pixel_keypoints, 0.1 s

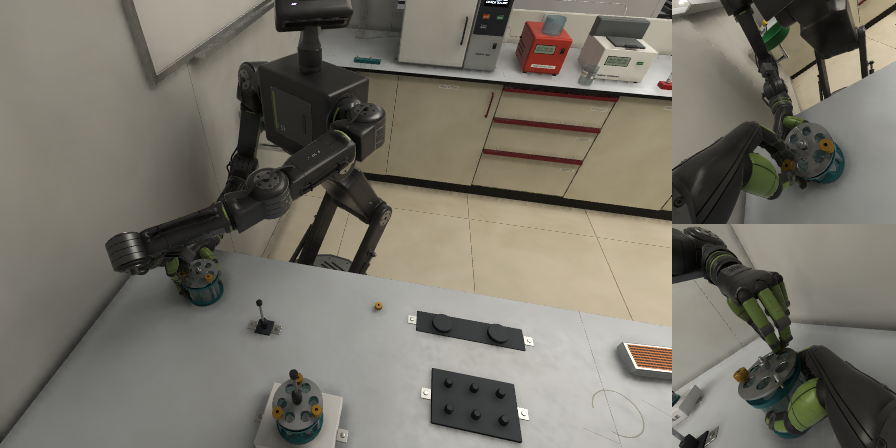R -348 158 973, 43 83 -35, -85 25 -46, 72, tips 15 10 125, 20 104 125, 4 91 126, -13 93 122, -27 93 108. L -385 123 916, -2 73 69, 0 69 -73, 10, tips 15 -34 124, 24 -60 125, 6 -59 125, -10 -43 56, -22 -42 51. Base. Camera 824, 1 -73 -69

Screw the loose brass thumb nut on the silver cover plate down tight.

R354530500383581497353595504t500525497i502488503m499491498r501496500l500500500 L331523501344578505346568497t497491498i499504499m500503499r500501499l501501500 B500500500
